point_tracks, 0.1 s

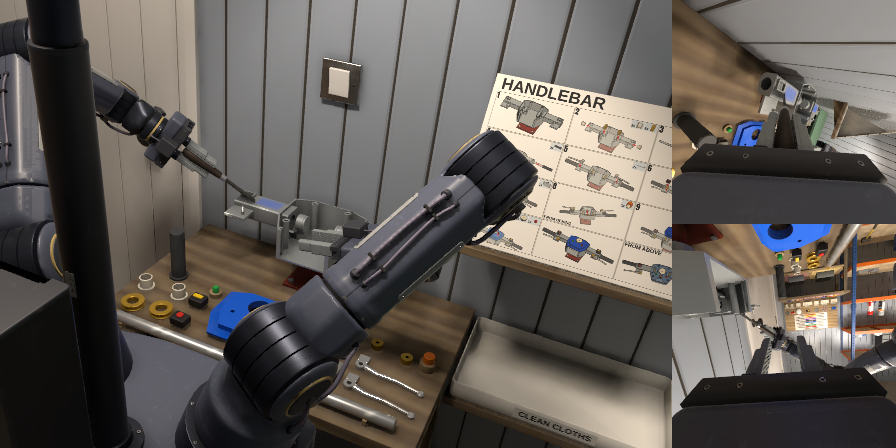R -44 30 1189, -86 -11 50, -50 38 -78, 36. L -277 -123 1380, 75 56 34, 66 -66 -37, 21. Base. Camera 850, 9 -86 -50
0: (368.6, 247.7, 1.130)
1: (319.0, 233.3, 1.211)
2: (303.0, 245.4, 1.167)
10: (159.1, 131.7, 1.339)
11: (211.9, 159.2, 1.372)
12: (200.8, 172.4, 1.387)
base: (0.000, 0.000, 0.000)

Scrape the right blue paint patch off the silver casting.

10: (161.5, 137.4, 1.345)
11: (211.3, 167.9, 1.381)
12: (205.9, 174.3, 1.389)
